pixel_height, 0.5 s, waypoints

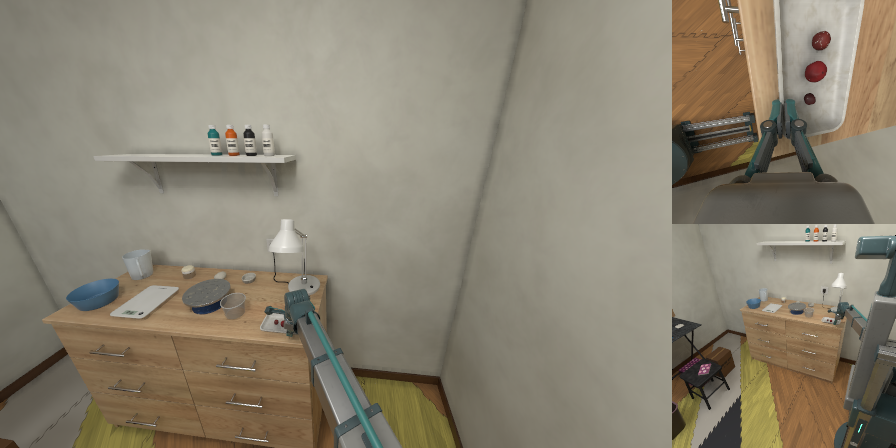R -182 714 686, -22 92 32, 12 -30 95, 2. Base. Camera 738, 0 35 94, 100 0 0

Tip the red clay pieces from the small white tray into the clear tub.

R288323061501499500498 B500500500
